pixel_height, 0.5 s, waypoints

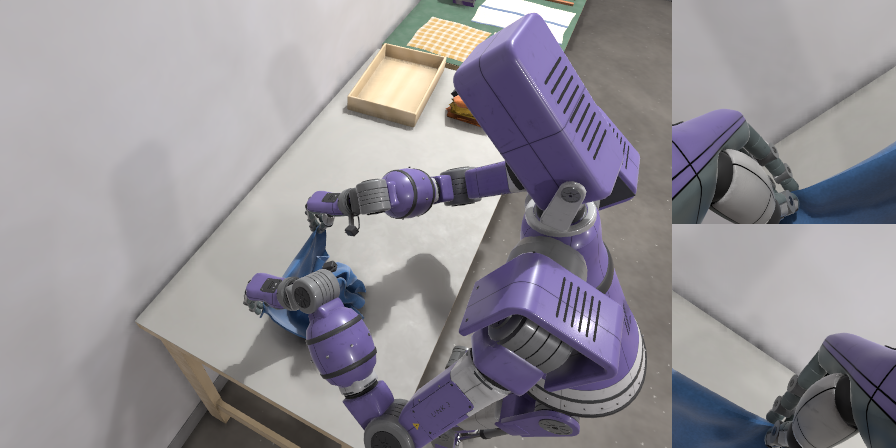R -53 931 741, -17 98 9, -86 -20 48, 0, tips 16 36 125, 22 52 126, 5 50 126, -12 47 122. L -161 933 526, -18 98 8, 89 19 -42, 0, tips 17 -44 122, 21 -59 126, 3 -53 124, -12 -50 122. Base. Camera 1091, 0 78 63, 100 0 0

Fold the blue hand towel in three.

R317204229506494511500t506548471i496471484m500486491r500501500 L264282228506501511500t505464477i498530486m502510495r500500500 B500500500
